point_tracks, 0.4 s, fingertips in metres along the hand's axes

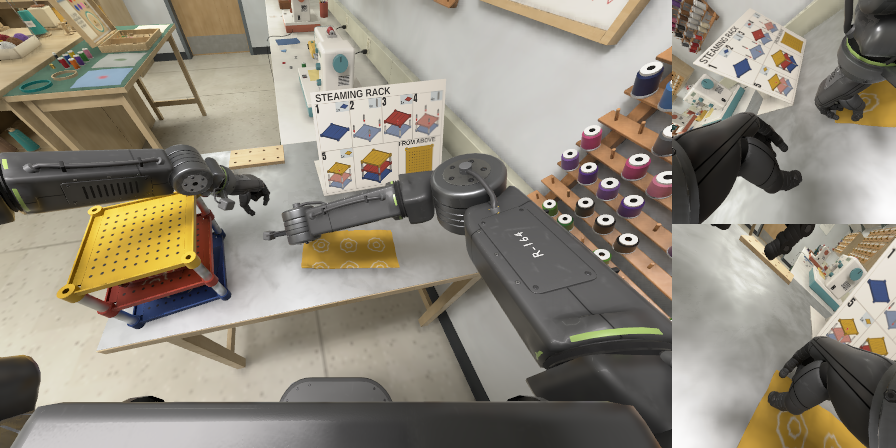R -81 32 668, 0 60 80, 0 -80 60, 12, tips 12 22 104, 13 57 105, 5 36 62, -8 34 55, -18 33 50. L -198 -44 606, 0 61 79, -61 63 -48, 17, tips 13 -18 104, 13 -60 105, 6 -36 63, -8 -34 56, -18 -33 50. Base. Head 0 52. Camera 560, 0 -61 -79
0: (301.5, 206.2, 0.573)
1: (305.9, 238.9, 0.659)
2: (306.7, 229.6, 0.678)
3 thumb: (0.012, 0.022, 0.104)
4 index: (0.013, 0.057, 0.105)
5 middle: (0.005, 0.036, 0.062)
6 ring: (-0.008, 0.034, 0.055)
7 little: (-0.018, 0.033, 0.050)
10: (243.5, 169.0, 0.511)
11: (252.1, 210.3, 0.597)
12: (263.3, 201.7, 0.615)
13 thumb: (0.013, -0.018, 0.104)
14 index: (0.013, -0.060, 0.105)
15 middle: (0.006, -0.036, 0.063)
16 ring: (-0.008, -0.034, 0.056)
17 little: (-0.018, -0.033, 0.050)
base: (0.000, 0.000, 0.000)
head: (-0.001, 0.908)

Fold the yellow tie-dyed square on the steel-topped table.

0: (302.0, 206.9, 0.575)
1: (306.4, 238.1, 0.664)
2: (307.0, 231.2, 0.678)
3 thumb: (0.013, 0.029, 0.105)
4 index: (0.014, 0.052, 0.105)
5 middle: (0.005, 0.036, 0.063)
6 ring: (-0.008, 0.034, 0.056)
10: (243.5, 168.9, 0.511)
11: (252.1, 210.3, 0.597)
12: (263.3, 201.6, 0.615)
13 thumb: (0.013, -0.019, 0.104)
14 index: (0.012, -0.060, 0.105)
17 little: (-0.017, -0.033, 0.049)
base: (0.000, 0.000, 0.001)
head: (0.000, 0.908)
